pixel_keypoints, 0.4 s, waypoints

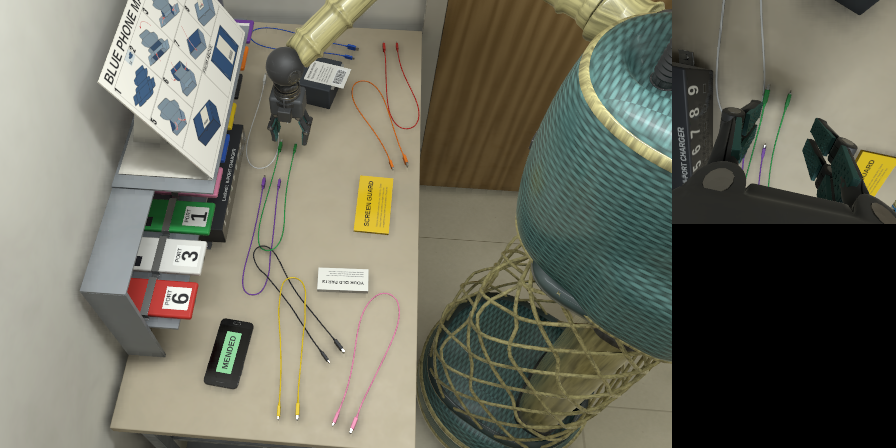R -116 -235 1672, 0 53 85, 98 15 -9, 65. Base. Camera 1396, 0 -52 -85

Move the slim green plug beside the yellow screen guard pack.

R452331522438374521472380521 B500500500
